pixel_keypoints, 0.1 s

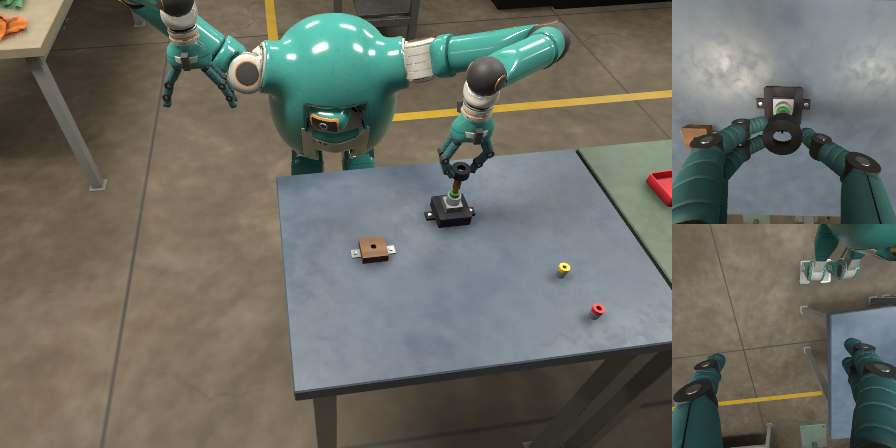R -309 -282 1129, 0 66 75, 100 -4 3, 126, tips 0 -75 146, 12 74 147, -12 74 147. L 284 -126 1119, 0 66 75, 99 -8 7, 34, tips 0 25 145, 12 -25 146, -12 -26 146. Base. Camera 912, 0 -66 -75

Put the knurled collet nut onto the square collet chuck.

R352241500 L634354506631418504614419505t500487496i500510497m500511497
